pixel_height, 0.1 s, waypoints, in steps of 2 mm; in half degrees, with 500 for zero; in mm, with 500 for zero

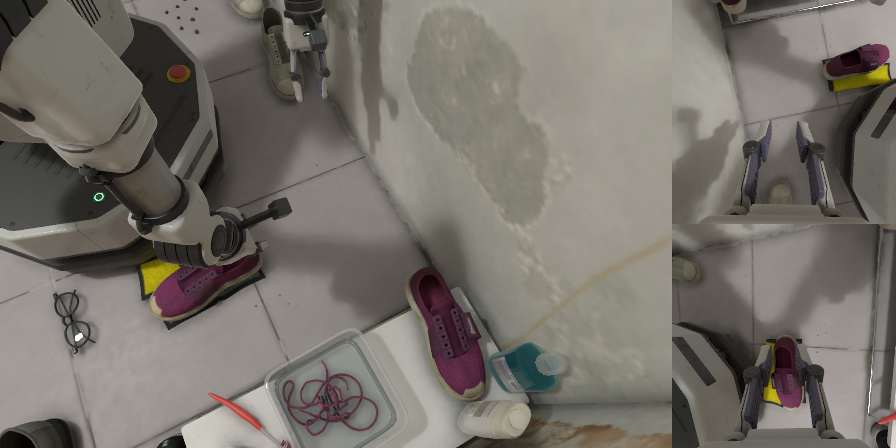R -105 677 273, 20 90 38, 47 25 -85, 30. L -13 625 548, 9 91 -41, -98 -1 -22, 32. Camera 947, 5 91 40, 100 -5 0

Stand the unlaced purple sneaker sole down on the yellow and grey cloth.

done
